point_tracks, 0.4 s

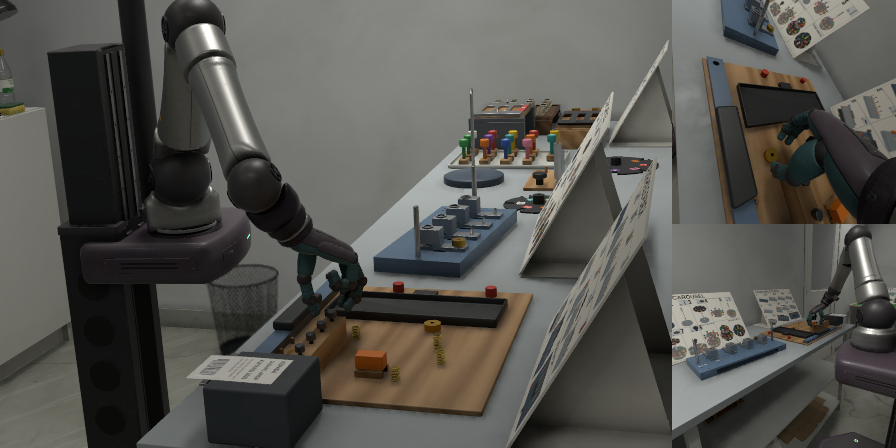R -9 122 1573, 6 96 26, 89 -17 43, 35, tips 15 22 124, 24 72 125, 6 72 125, -10 40 66, -21 39 59. Base. Camera 568, -6 -97 -25
0: (324.2, 227.5, 1.542)
1: (313.0, 307.0, 1.561)
2: (345.1, 299.6, 1.585)
3: (0.015, 0.022, 0.124)
4: (0.024, 0.072, 0.125)
5: (0.006, 0.072, 0.125)
6: (-0.010, 0.040, 0.066)
7: (-0.021, 0.039, 0.059)
base: (0.000, 0.000, 0.000)

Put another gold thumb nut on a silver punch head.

0: (324.7, 237.3, 1.546)
1: (313.6, 316.5, 1.565)
2: (345.4, 309.2, 1.588)
6: (-0.010, 0.040, 0.065)
7: (-0.021, 0.040, 0.060)
